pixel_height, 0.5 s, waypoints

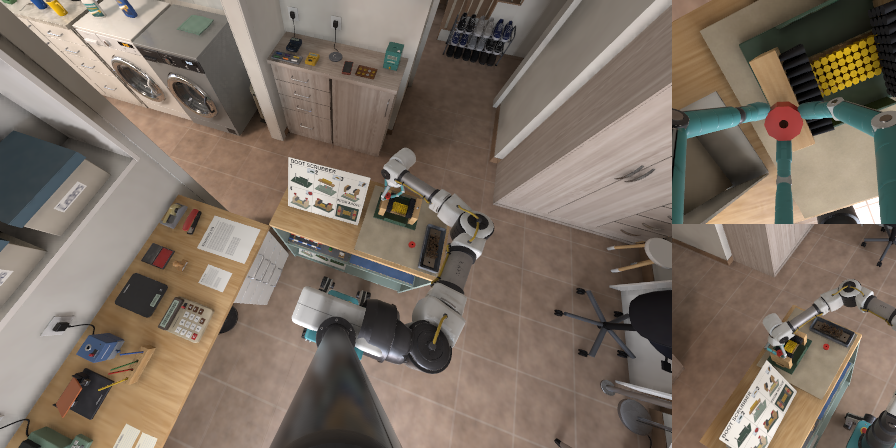R 265 1035 558, 0 100 0, 29 0 -96, 29, tips 0 -21 198, 18 11 198, -18 10 198. Base. Camera 1185, 0 93 36, 100 0 0

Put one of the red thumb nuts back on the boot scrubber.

R387195144501500500486t500518494i475487489m525486490 B500501500
